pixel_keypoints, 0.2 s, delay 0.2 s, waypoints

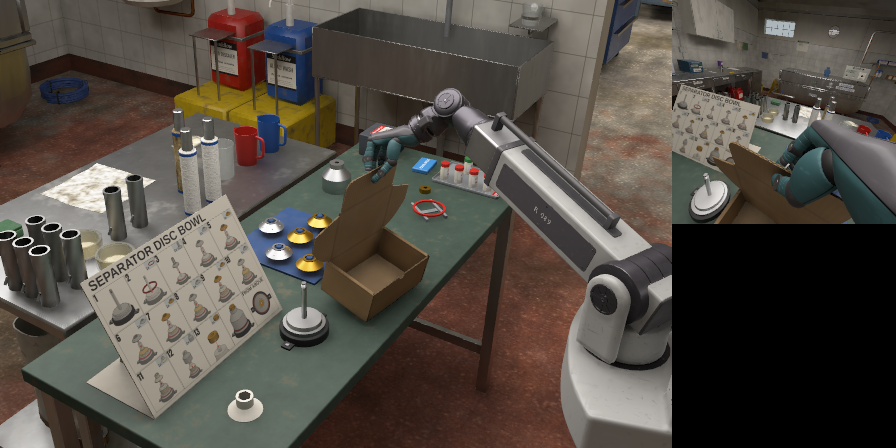R 80 -107 1685, -36 93 11, -84 -37 40, 0, tips 15 39 122, 21 54 121, 4 53 123, -13 52 119, -27 50 106. Base. Camera 1077, 1 -86 -51

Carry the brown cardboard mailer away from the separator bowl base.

R555336493539414492532410492t501507497i500497499m500497498r500501500l500501500
